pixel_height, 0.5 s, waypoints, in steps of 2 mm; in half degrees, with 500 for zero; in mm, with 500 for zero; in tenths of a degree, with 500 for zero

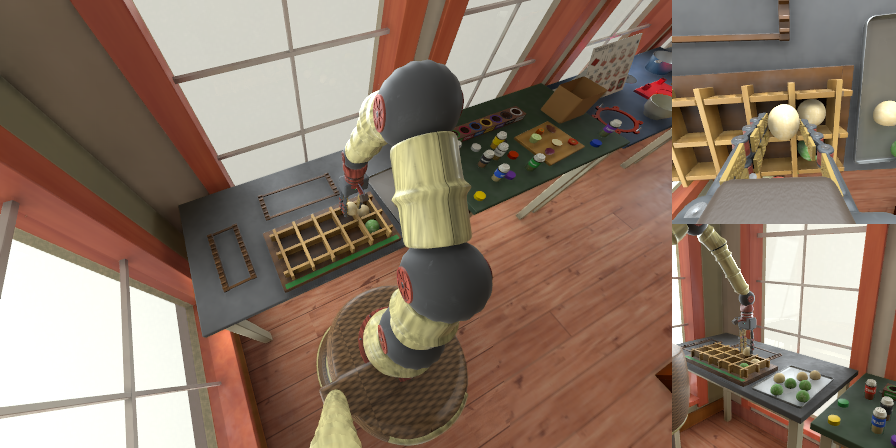R 64 816 548, 1 100 1, 91 -1 42, 51. Base. Camera 1726, 0 87 50, 100 0 0

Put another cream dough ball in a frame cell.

R346209455500499501499
